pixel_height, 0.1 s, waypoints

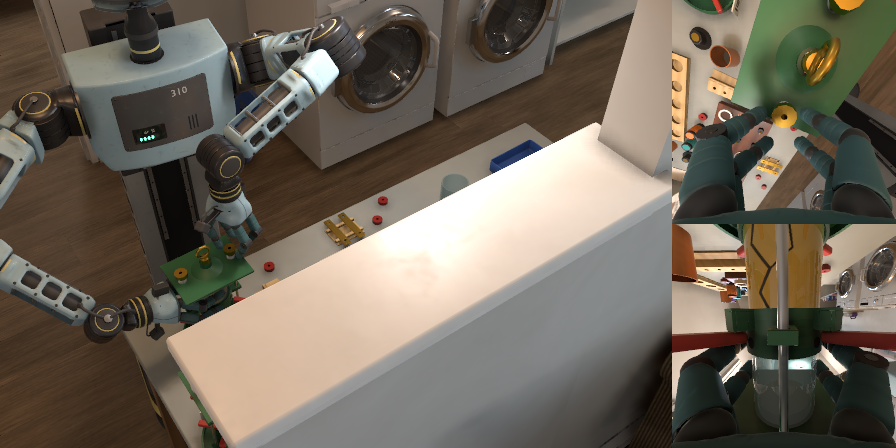R -280 1188 989, 81 21 54, -56 0 83, 68, tips 19 -42 131, 19 43 131, -19 38 131, -19 -38 131. L -223 1100 1037, 0 100 0, -86 0 51, 33, tips 18 24 131, 19 -25 132, -19 -20 130, -19 20 130. Base. Camera 1343, -1 71 70, 100 2 0

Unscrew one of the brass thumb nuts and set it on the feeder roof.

R208288155501500500486t500534492i502450482m502453482r502546484 L237245243500599500499t500500500i500501500m500496501r500504501 B500500500
